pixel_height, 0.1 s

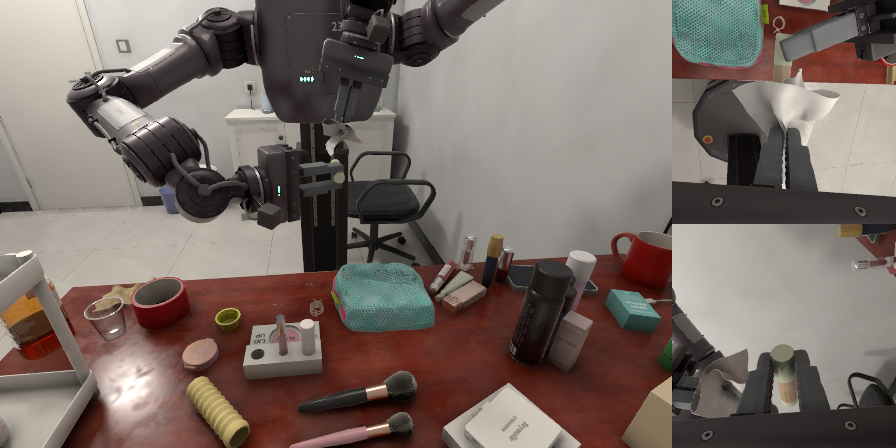R -4 178 529, 86 3 50, -3 100 0, 18. L 8 107 603, -24 97 -2, -97 -24 -9, 3. Base. Camera 428, 0 45 89, 100 1 0

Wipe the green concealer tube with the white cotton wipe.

R334175251500500500482 L339140291500500500503 B500500500
